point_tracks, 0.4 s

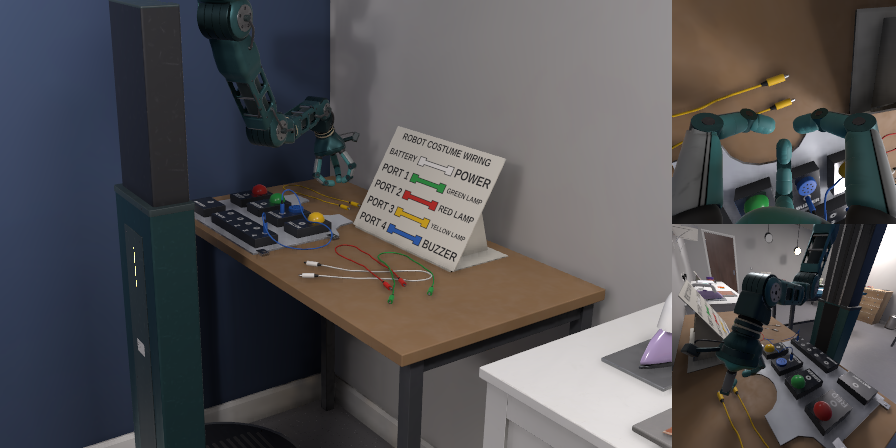R 9 -116 2634, 25 96 15, -8 17 -98, 24, tips 0 -20 136, 18 10 136, -18 10 136. Base. Camera 825, 0 -94 -33
0: (327.7, 143.6, 2.616)
1: (338.8, 182.4, 2.655)
2: (337.6, 184.4, 2.612)
3: (0.000, -0.020, 0.136)
4: (0.018, 0.010, 0.136)
5: (-0.018, 0.010, 0.136)
base: (0.000, 0.000, 0.000)

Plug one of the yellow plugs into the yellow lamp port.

0: (334.7, 165.3, 2.627)
1: (345.6, 203.7, 2.666)
2: (344.4, 205.9, 2.622)
